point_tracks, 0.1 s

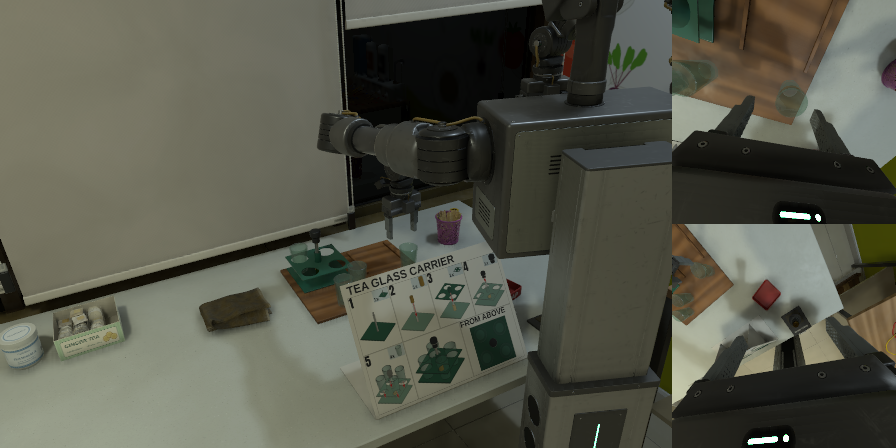R 522 -247 1365, 7 89 44, 100 -9 3, 110. L 200 21 1639, 6 89 45, 86 -27 42, 78. Base. Camera 913, -7 -89 -44
0: (545.7, 77.8, 1.311)
1: (515.4, 127.9, 1.363)
2: (565.9, 123.6, 1.366)
10: (400.4, 193.8, 1.585)
11: (413.7, 225.4, 1.660)
12: (387.4, 234.4, 1.618)
base: (0.000, 0.000, 0.000)

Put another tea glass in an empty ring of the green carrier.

0: (545.7, 77.8, 1.311)
1: (515.4, 128.0, 1.363)
2: (565.9, 123.6, 1.366)
10: (406.1, 201.1, 1.594)
11: (419.3, 232.2, 1.668)
12: (393.2, 241.4, 1.627)
